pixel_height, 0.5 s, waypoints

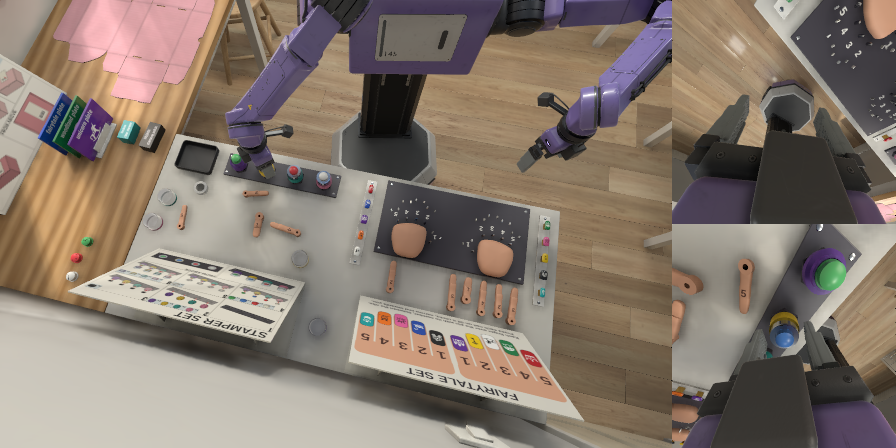R -223 929 454, 0 100 0, -47 0 88, 55. L 480 819 410, 0 100 0, -93 0 -38, 94. Base. Camera 984, -2 96 29, 100 3 0

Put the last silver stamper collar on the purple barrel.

R251164083500398500500 L541157165 B500500500
